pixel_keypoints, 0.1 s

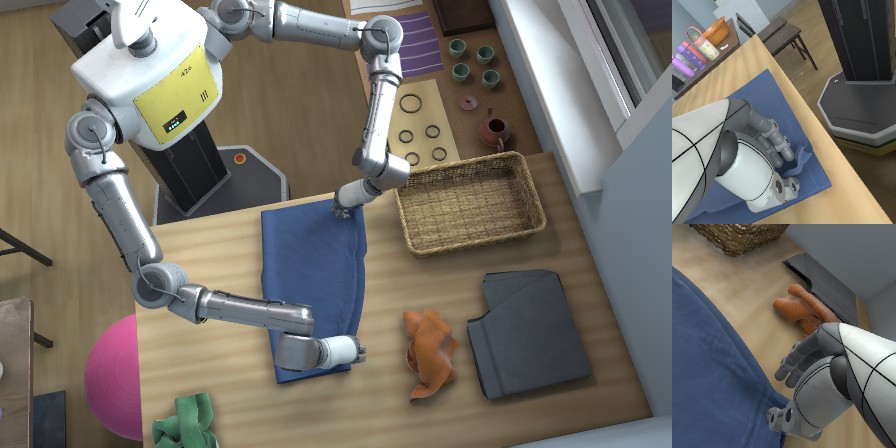R 12 324 1477, 0 38 92, 98 -17 7, 33, tips 15 27 134, 25 76 135, 7 76 135, -11 77 131. L 44 -50 1656, 7 37 93, 98 -20 1, 20, tips 16 -34 133, 25 -69 134, 6 -71 135, -11 -68 131. Base. Camera 1534, -4 -38 -92

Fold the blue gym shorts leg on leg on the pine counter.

R504677506492694506515687506t500498500i500501500m500499500r500500500 L513445500520471500510474500t500495499i500502500m500501500r500501500 B500500500
